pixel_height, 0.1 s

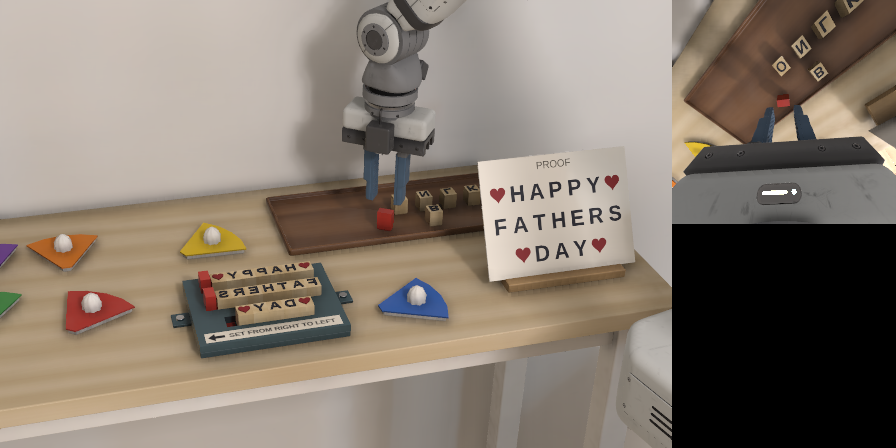R 74 679 1267, 0 100 1, 93 1 -36, 28. Base. Camera 743, 1 50 87, 100 -1 0

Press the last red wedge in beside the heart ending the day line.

R384199052500497500500 B500500500
